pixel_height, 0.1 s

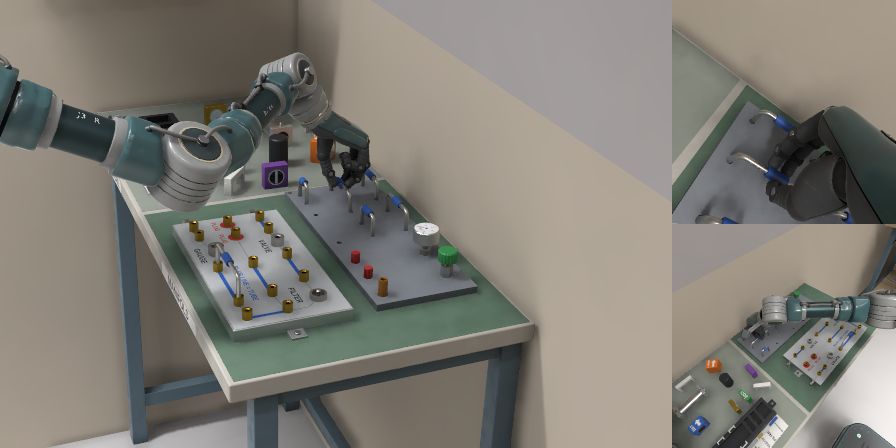R 28 799 1741, -1 100 -1, 93 1 37, 8, tips 16 34 124, 24 56 125, 6 57 125, -10 41 65, -22 39 59. Base. Camera 840, 1 45 89, 100 -2 0

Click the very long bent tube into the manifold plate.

R340169060500500500492t501515495i498493498m500494497r500500497l501500497 B500500500
